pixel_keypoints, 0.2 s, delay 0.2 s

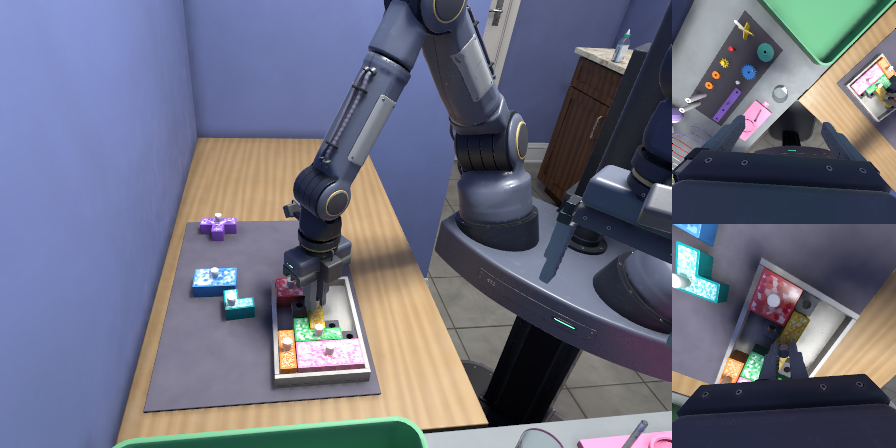R -37 136 822, -7 83 56, 76 -32 57, 13. L 269 74 451, -7 83 56, -71 -43 55, 110. Base. Camera 627, 7 -83 -56

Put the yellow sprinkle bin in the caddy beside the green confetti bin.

R482533501468621495489604506 L828454500707563500845667500 B500500500
